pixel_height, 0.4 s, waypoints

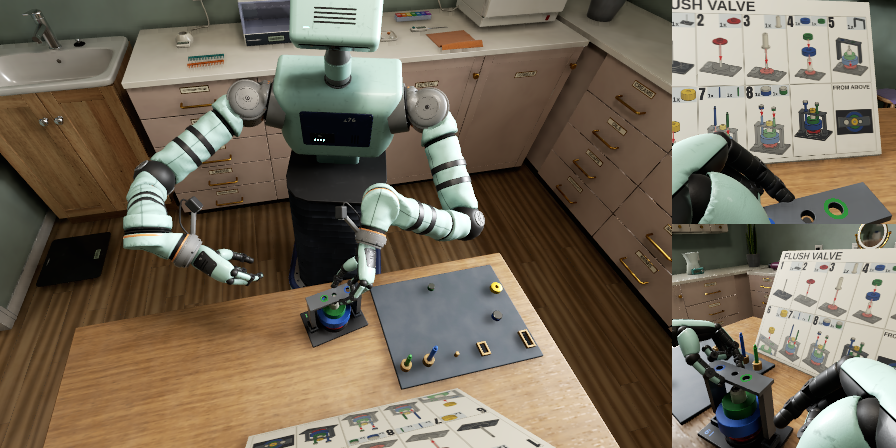R -160 604 391, 62 67 41, 56 0 -83, 18, tips 12 18 104, 13 60 105, 5 37 63. L 12 649 360, -66 70 -28, -41 -1 91, 16, tips 11 -19 104, 12 -57 105, 5 -38 53. Base. Camera 772, 1 77 64, 100 -1 0

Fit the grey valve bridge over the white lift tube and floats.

R253267167500500500501t500500500i500500500m500500499 L338293118500500500485t504479494i503520493m500500500 B500500500
